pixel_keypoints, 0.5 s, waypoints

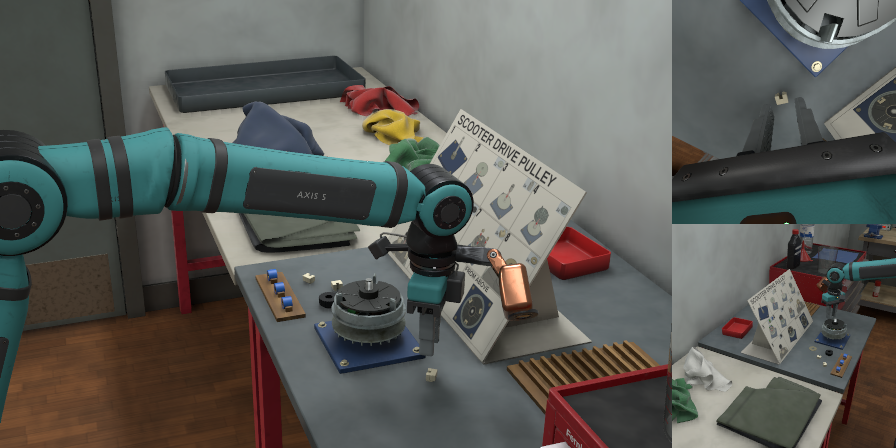R 137 171 1352, 1 91 42, 30 -40 87, 27. Base. Camera 786, -1 -91 -42

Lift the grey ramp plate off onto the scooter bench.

R536452538530573533540548541 B500500500
